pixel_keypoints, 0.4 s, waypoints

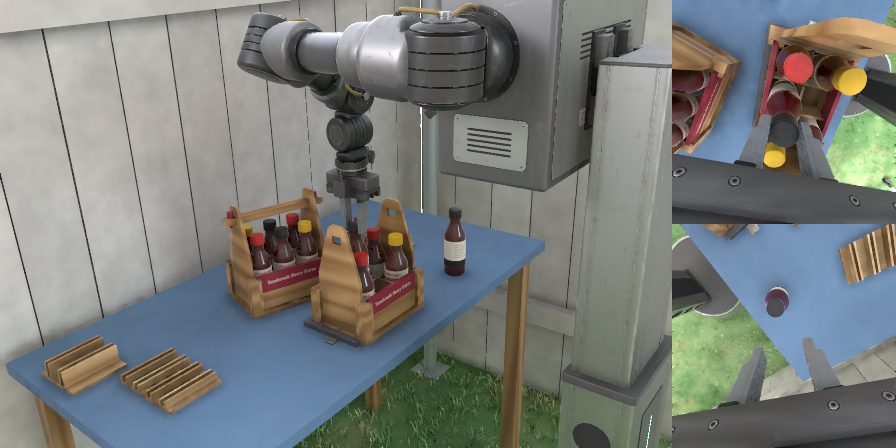R 302 -148 1563, 6 93 37, -47 -30 83, 42. L 41 4 1415, 6 93 37, 75 20 -63, 30. Base. Camera 741, -5 -93 -37

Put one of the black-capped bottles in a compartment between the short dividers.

R625332500633411500616402500 L516444508522523515515520502 B500500500
